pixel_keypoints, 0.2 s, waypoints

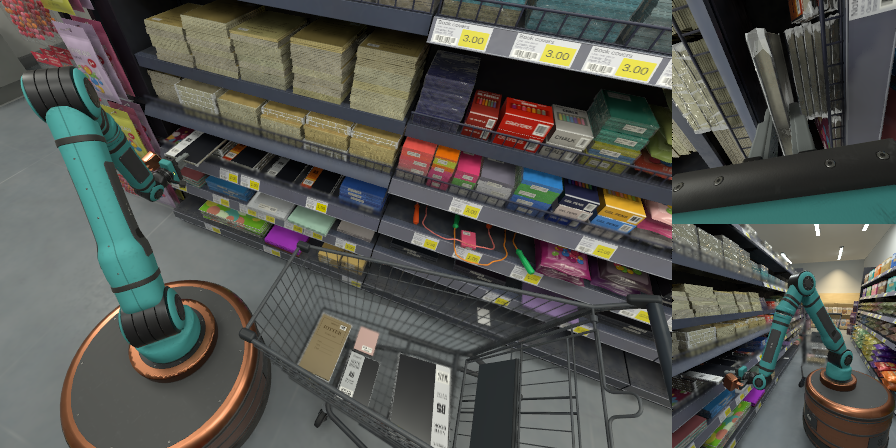R -672 -297 1375, 37 -70 61, -4 65 76, 14. Base. Camera 1497, 4 -64 -76

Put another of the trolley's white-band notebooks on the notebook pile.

R350404554366379554368385546 B500500500
